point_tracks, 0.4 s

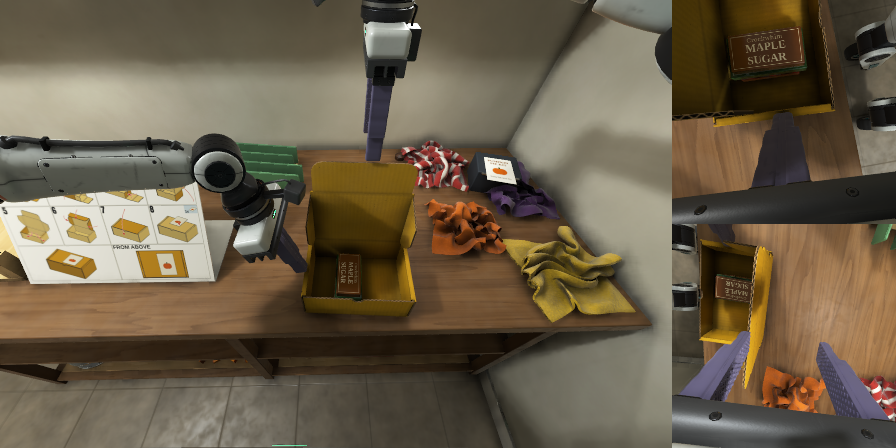R 62 -148 443, 0 66 75, 4 -75 66, 78. L -74 84 518, 31 63 71, -4 75 -66, 0. Base. Head 0 49. Camera 536, 0 -66 -75
0: (380.1, 58.6, 0.354)
1: (372.6, 153.9, 0.411)
2: (369.4, 123.9, 0.476)
10: (269.5, 227.7, 0.433)
11: (297.9, 268.8, 0.511)
12: (299.2, 260.3, 0.524)
base: (0.000, 0.000, 0.000)
head: (0.001, 0.850)

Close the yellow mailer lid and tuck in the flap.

0: (379.6, 73.0, 0.351)
1: (372.2, 166.7, 0.409)
2: (369.1, 134.8, 0.474)
10: (270.2, 234.5, 0.443)
11: (297.9, 273.8, 0.521)
12: (299.3, 265.4, 0.534)
head: (0.004, 0.849)
